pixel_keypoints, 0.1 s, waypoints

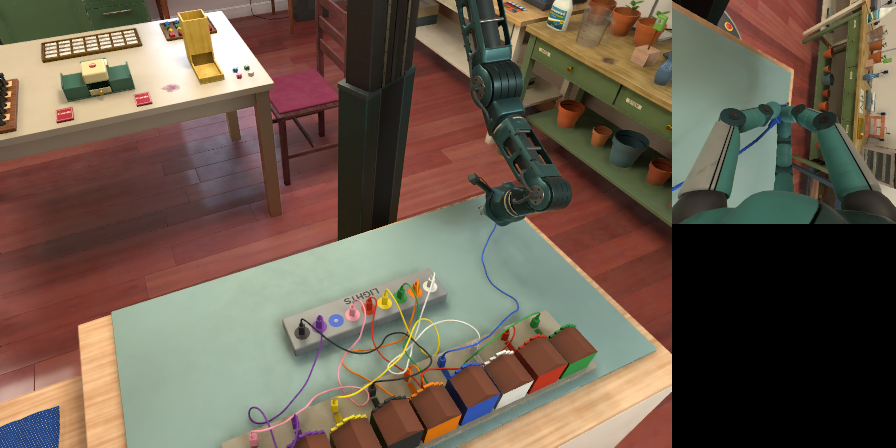R 404 -53 1177, 24 -8 97, 91 -34 -25, 4, tips 0 -13 153, 3 1 150, -12 7 153. Base. Camera 1708, 0 -72 -70

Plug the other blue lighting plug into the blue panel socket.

R669471472659472474667468476t500507497i498499499m510494495 B500500500
